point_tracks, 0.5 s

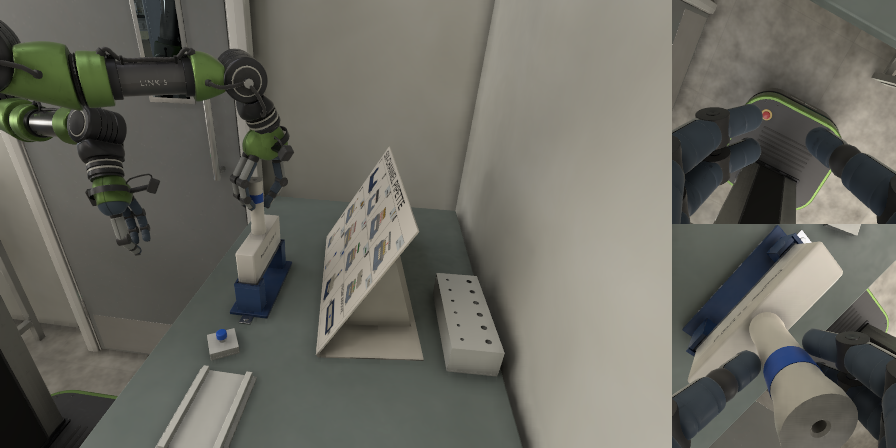R -156 -47 753, -21 93 31, -70 7 -71, 26, tips 0 -23 145, 12 19 146, -12 21 147. L -412 37 785, 10 82 56, 23 53 -81, 26, tips 0 22 145, 12 -21 147, -12 -21 147. Base. Camera 533, 2 -88 -47
0: (265.8, 139.5, 0.716)
1: (266.2, 199.3, 0.769)
2: (246.6, 200.0, 0.737)
3: (0.000, -0.023, 0.145)
4: (0.012, 0.019, 0.146)
5: (-0.012, 0.021, 0.147)
10: (111.3, 190.9, 0.717)
11: (134.4, 247.5, 0.766)
12: (138.7, 234.8, 0.804)
13: (0.000, 0.022, 0.145)
14: (0.012, -0.021, 0.147)
15: (-0.012, -0.021, 0.147)
base: (0.000, 0.000, 0.000)

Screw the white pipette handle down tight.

0: (251.2, 136.4, 0.729)
1: (256.0, 196.2, 0.781)
2: (254.6, 200.1, 0.729)
3: (0.000, -0.026, 0.145)
4: (0.012, 0.025, 0.146)
5: (-0.012, 0.024, 0.147)
10: (111.1, 190.8, 0.717)
11: (134.2, 247.4, 0.766)
12: (138.6, 234.8, 0.804)
15: (-0.012, -0.022, 0.147)
